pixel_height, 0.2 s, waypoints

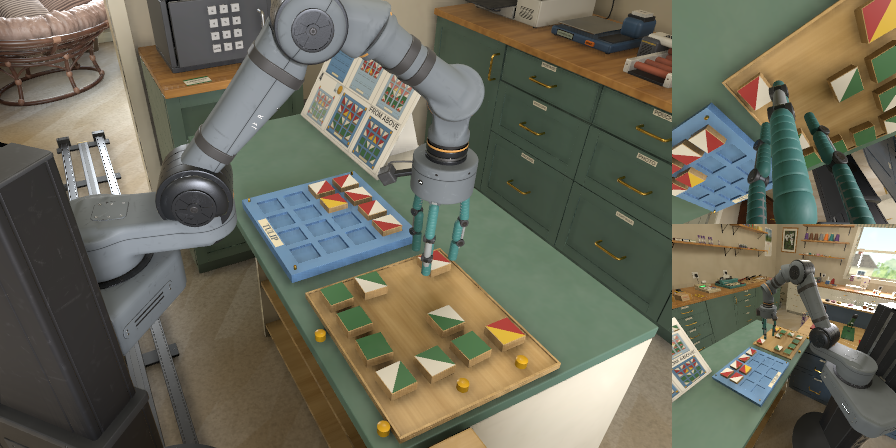R 167 598 738, 0 100 1, 61 1 -79, 61. Base. Camera 671, 0 58 81, 100 0 0

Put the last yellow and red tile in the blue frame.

R452269071500480499500 B500500500
